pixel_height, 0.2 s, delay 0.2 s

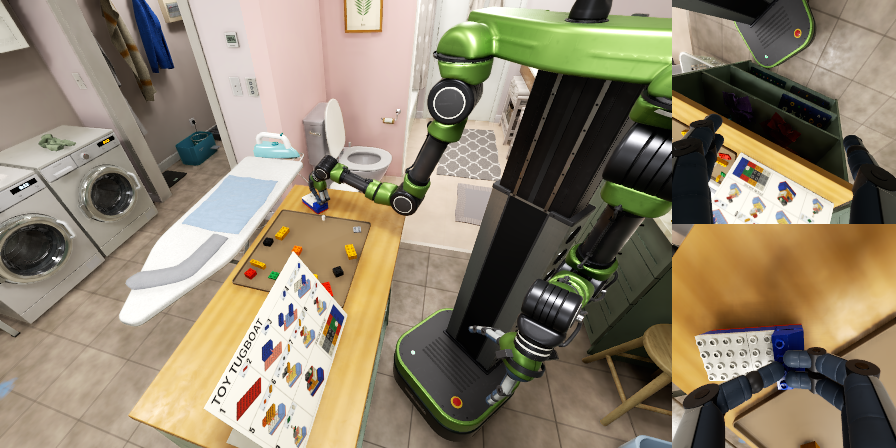R -127 831 1141, -4 100 7, 62 8 -78, 0, tips 0 -8 130, 12 8 131, -12 8 131. L 299 716 325, -24 92 31, -6 31 -95, 126, tips 0 75 145, 12 -74 147, -12 -74 147. Base. Camera 880, -4 65 76, 100 6 0

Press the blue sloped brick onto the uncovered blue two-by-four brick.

R319202039500500500501t500509494i500494497m500494496 L484362164 B500500500
